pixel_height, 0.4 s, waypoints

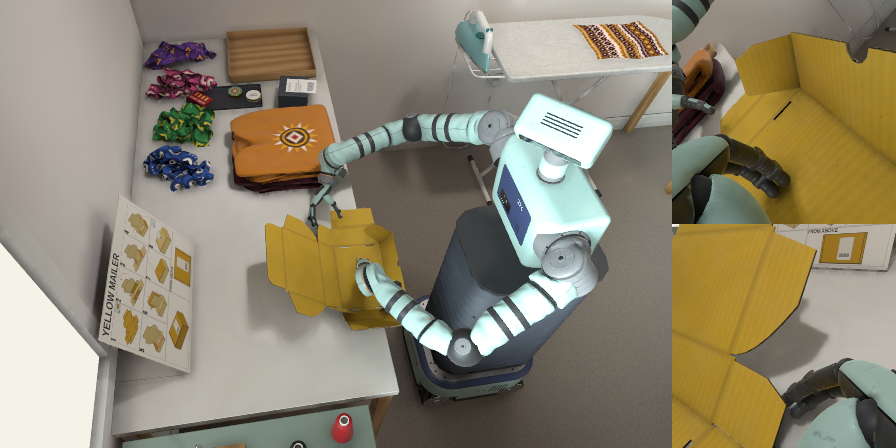R 29 1330 982, 43 64 -64, -90 22 -38, 67, tips 13 0 105, 18 79 105, 3 79 105. L 139 1354 782, 0 100 1, 16 1 -99, 64, tips 13 0 104, 17 -76 106, 4 -75 105. Base. Camera 1368, 3 81 59, 100 -4 0

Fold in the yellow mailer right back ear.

R339223056501501501499i501501500m500500500 L363280006501500500498t499498500i500500499m500499500 B500500500
